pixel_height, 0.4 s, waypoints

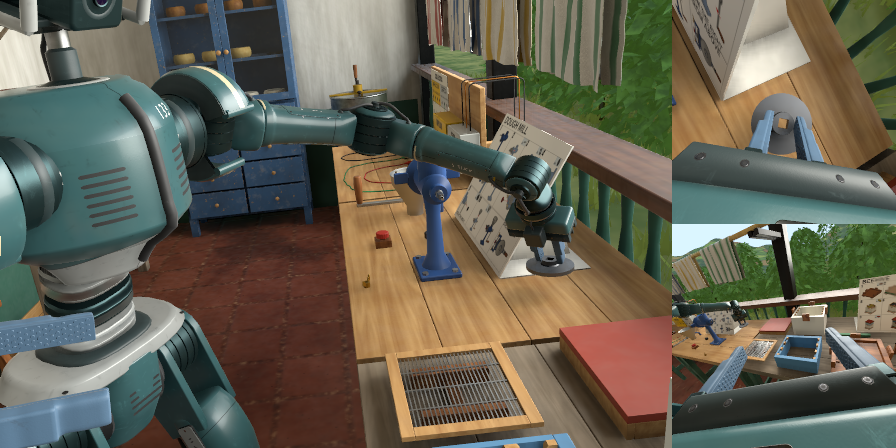R -194 204 356, 89 14 42, 43 -1 -90, 110. L 357 480 1077, 31 87 39, 80 -2 -59, 29. Base. Camera 560, -4 33 94, 99 11 0

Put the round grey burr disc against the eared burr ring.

R080363356 L530215171454527482489 B500500500
